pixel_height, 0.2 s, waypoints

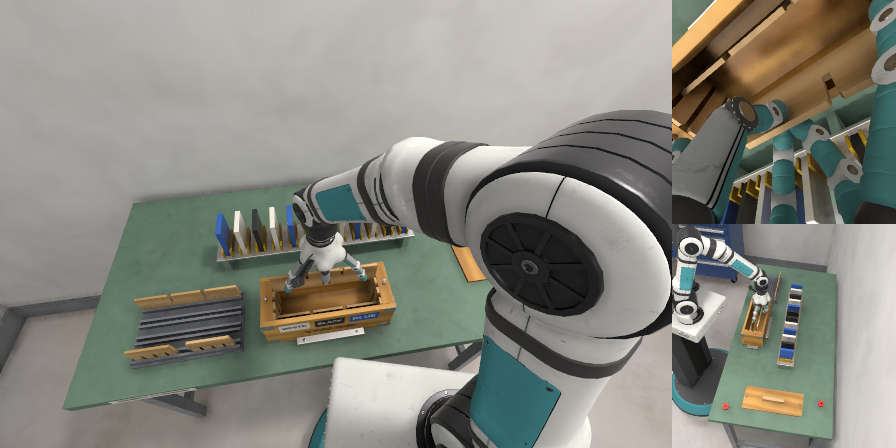R -27 650 360, 2 100 1, -15 0 99, 3, tips 0 -9 147, 90 -29 145, 6 8 147, -6 8 147, -90 -29 145. Base. Camera 826, 0 79 62, 100 0 0

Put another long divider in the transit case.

R323273167501500499497t500516490i500500500m489485488r507489493l500500500 B500500500
